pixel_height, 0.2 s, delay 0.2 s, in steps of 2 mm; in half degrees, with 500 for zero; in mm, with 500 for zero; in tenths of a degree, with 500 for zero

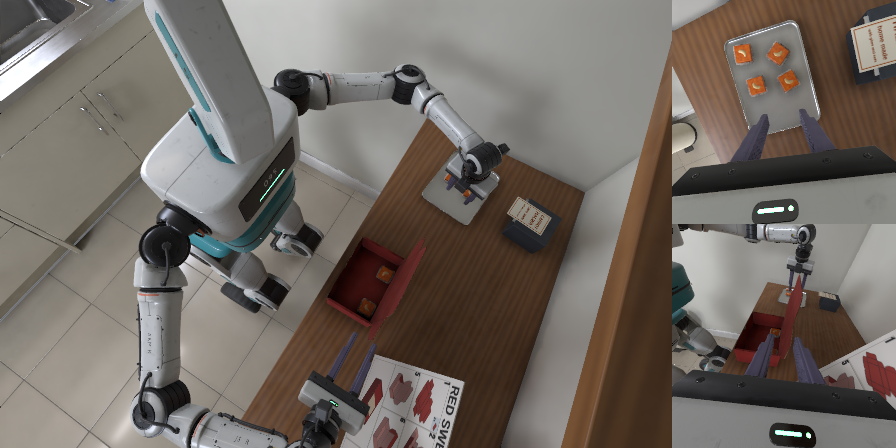R 94 807 51, 47 42 78, 86 -3 -50, 36. L 418 917 499, 16 97 17, 70 1 -72, 57. Base. Camera 1785, 4 92 39, 100 -4 0

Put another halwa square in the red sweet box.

R361344489500500500500 L476185430500462498500 B500500500
